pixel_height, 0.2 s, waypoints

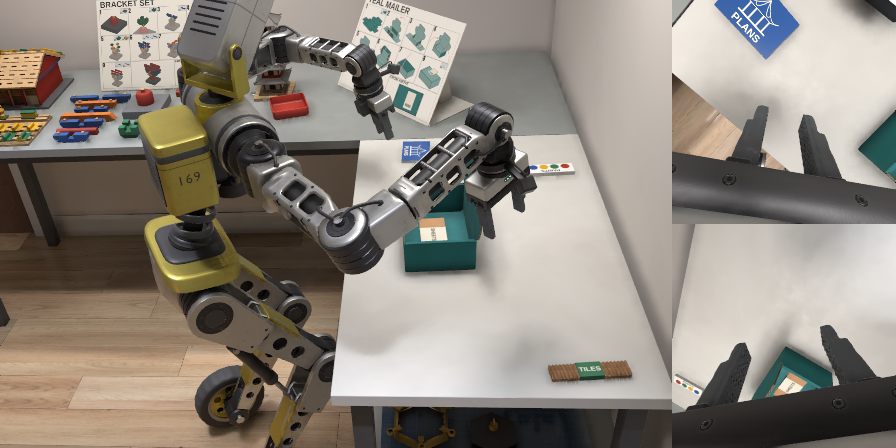R 239 774 1083, 19 97 12, -75 22 -62, 71. L 52 885 1646, 24 97 11, 45 -1 -89, 32. Base. Camera 1017, -5 58 82, 100 8 0

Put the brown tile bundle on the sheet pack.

R530239222491477491496 B500500500
